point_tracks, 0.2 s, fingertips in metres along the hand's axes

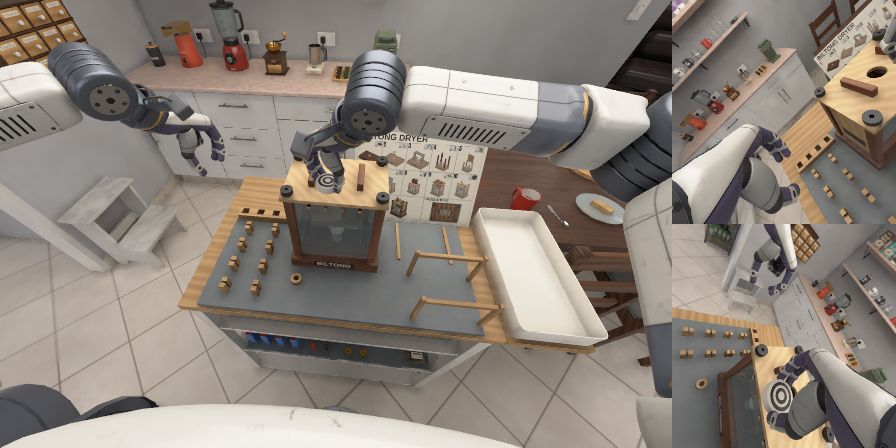R -18 -90 505, 8 59 80, -65 -58 49, 41, tips 15 16 124, 24 72 125, 6 72 125, -10 43 56, -22 42 51. L -273 -133 541, 0 65 76, -28 73 -62, 39, tips 15 -20 124, 23 -74 125, 6 -74 125, -10 -40 66, -21 -39 59. Base. Head 6 50. Camera 691, 0 -65 -76
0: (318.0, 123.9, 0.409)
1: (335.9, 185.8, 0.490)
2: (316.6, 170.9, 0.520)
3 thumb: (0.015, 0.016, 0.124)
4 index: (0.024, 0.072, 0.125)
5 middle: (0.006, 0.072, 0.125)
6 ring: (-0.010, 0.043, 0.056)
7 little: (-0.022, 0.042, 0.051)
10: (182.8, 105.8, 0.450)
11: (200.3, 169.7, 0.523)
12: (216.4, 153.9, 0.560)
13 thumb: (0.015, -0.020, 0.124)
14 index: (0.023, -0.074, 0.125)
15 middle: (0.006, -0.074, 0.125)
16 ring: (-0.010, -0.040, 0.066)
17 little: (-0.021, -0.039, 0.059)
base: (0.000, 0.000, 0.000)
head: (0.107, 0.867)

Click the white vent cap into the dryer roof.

0: (321.4, 113.7, 0.431)
1: (333.8, 174.8, 0.512)
2: (325.0, 162.3, 0.539)
3 thumb: (0.016, 0.047, 0.116)
4 index: (0.023, 0.056, 0.121)
5 middle: (0.006, 0.057, 0.120)
6 ring: (-0.011, 0.044, 0.055)
7 little: (-0.022, 0.041, 0.051)
10: (182.8, 105.7, 0.450)
11: (200.4, 169.7, 0.523)
12: (216.4, 153.8, 0.560)
14 index: (0.024, -0.074, 0.126)
16 ring: (-0.010, -0.039, 0.066)
